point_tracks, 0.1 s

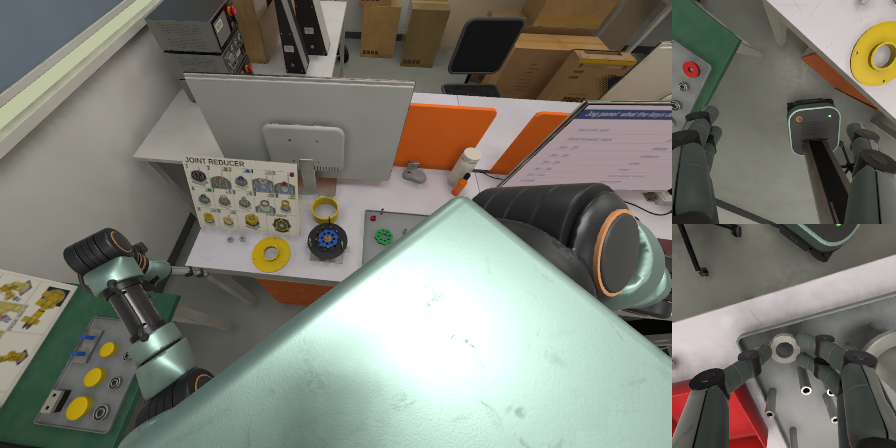R 357 181 880, 0 49 87, -95 -28 16, 24, tips 0 -21 145, 12 20 146, -12 20 147. L -431 168 644, 0 50 87, 88 -41 23, 126, tips 0 75 145, 12 -74 147, -12 -74 147. Base. Camera 886, 0 -49 -87
0: (445.4, 260.7, 0.776)
1: (438.5, 274.2, 0.877)
2: (426.3, 270.5, 0.884)
3: (0.000, -0.021, 0.145)
4: (0.012, 0.020, 0.146)
5: (-0.012, 0.020, 0.147)
10: (143.4, 271.3, 0.540)
11: (202.0, 273.2, 0.661)
12: (145.5, 298.7, 0.628)
13: (0.000, 0.075, 0.145)
14: (0.012, -0.074, 0.147)
15: (-0.012, -0.074, 0.147)
base: (0.000, 0.000, 0.000)

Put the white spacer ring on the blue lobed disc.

0: (448.3, 255.0, 0.742)
1: (438.6, 269.1, 0.844)
2: (430.2, 266.5, 0.849)
3: (0.000, -0.013, 0.143)
4: (0.012, 0.015, 0.145)
5: (-0.012, 0.016, 0.144)
10: (143.3, 271.3, 0.540)
11: (202.0, 273.2, 0.661)
12: (145.5, 298.7, 0.628)
